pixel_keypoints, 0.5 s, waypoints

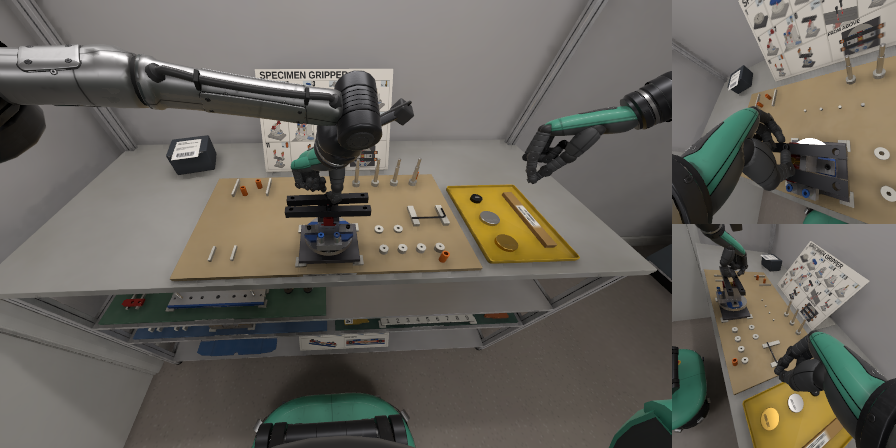R 374 -89 423, -24 81 53, -73 -51 45, 0, tips 10 46 123, 21 48 123, 6 44 68, -10 41 60, -22 41 54. L -20 -56 459, 2 70 72, 58 58 -58, 4, tips 17 -33 107, 18 -61 108, 6 -43 74, -10 -40 66, -21 -39 59. Base. Head -3 40. Camera 457, 1 -67 -74

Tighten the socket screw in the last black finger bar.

R748325501704433497688424503t501500500i500500500m500500499r500500500l500500500 L484375498492460509485457492t500497500i501507500m500500500r500500500l500500500 B500500500
